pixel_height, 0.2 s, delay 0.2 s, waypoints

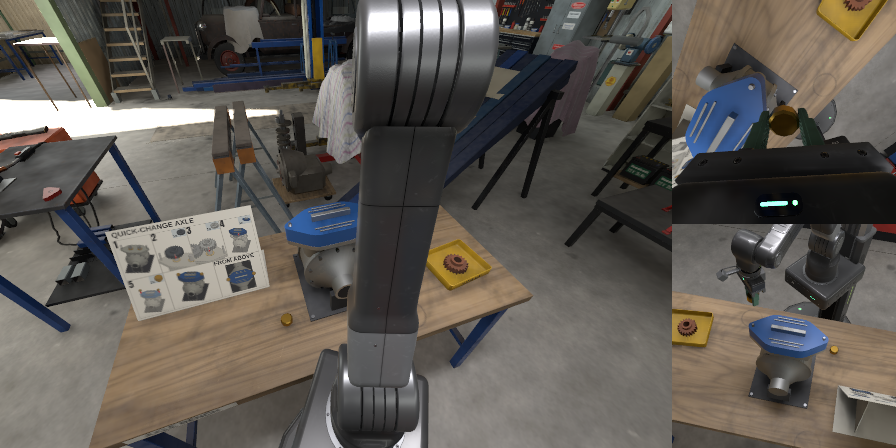R 135 422 578, 0 100 0, 86 0 -51, 37. Camera 793, 0 67 75, 100 0 0

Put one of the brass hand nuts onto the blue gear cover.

R369199327500460501490
